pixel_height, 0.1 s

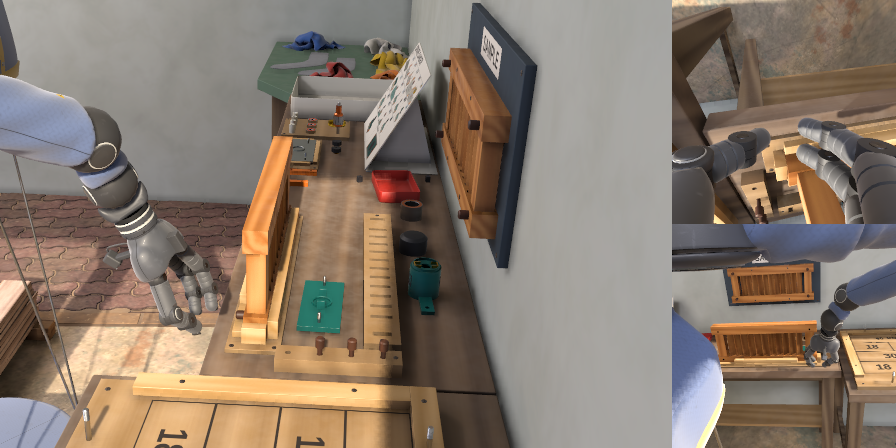R -200 661 1101, 42 90 13, 12 -20 97, 28, tips 0 -26 177, 15 24 178, -15 25 179. Base. Camera 698, 2 41 91, 100 -4 0

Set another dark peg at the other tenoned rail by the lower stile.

R191309054523522504500t500500500i500500500m500500500 B500500500
